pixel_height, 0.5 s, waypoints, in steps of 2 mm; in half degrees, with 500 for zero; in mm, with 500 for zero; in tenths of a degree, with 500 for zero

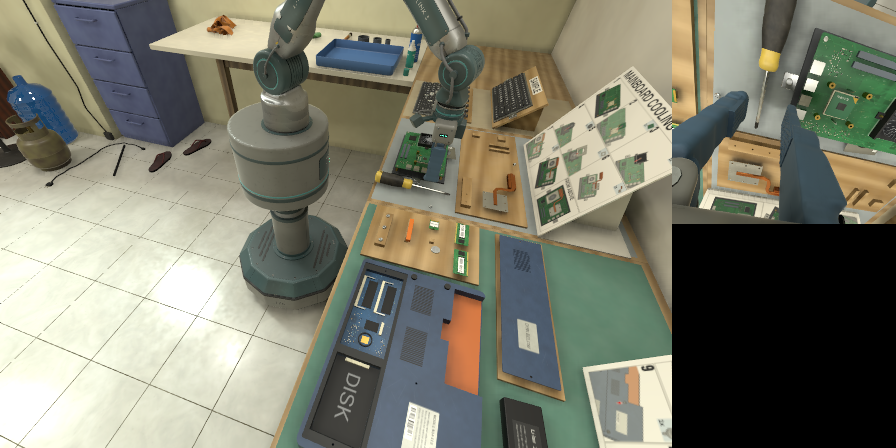R 267 483 684, 1 100 0, 33 0 94, 44. Base. Camera 1360, 1 72 70, 100 -2 0

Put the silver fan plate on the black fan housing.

R458133440506490467530 B500500500
